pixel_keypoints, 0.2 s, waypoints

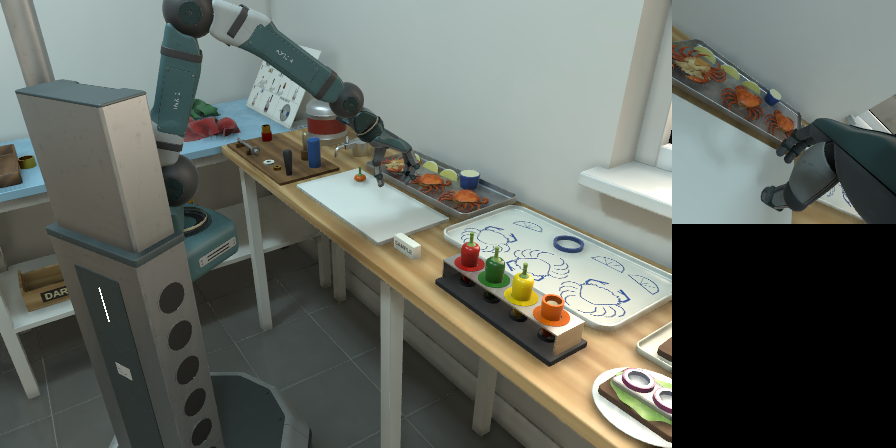R 138 -107 1278, 5 89 46, 97 -15 20, 46, tips 15 16 125, 24 76 125, 6 77 126. Base. Camera 605, -4 -88 -46

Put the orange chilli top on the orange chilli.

R546355547532428541559420548t500499500i500500501m500501500 B500500500
